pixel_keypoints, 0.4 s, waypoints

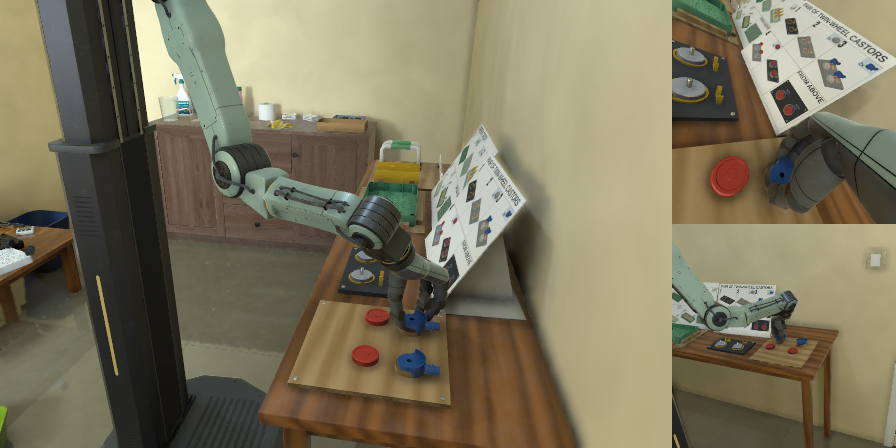R 151 179 943, -1 93 38, 83 -20 52, 41, tips 19 25 149, 31 84 150, 8 86 150, -14 48 77. Base. Camera 1363, 1 -93 -38

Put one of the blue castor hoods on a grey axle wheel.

R575507519562593523579584514t501514497i499492498m499491498r500500496 B500500500
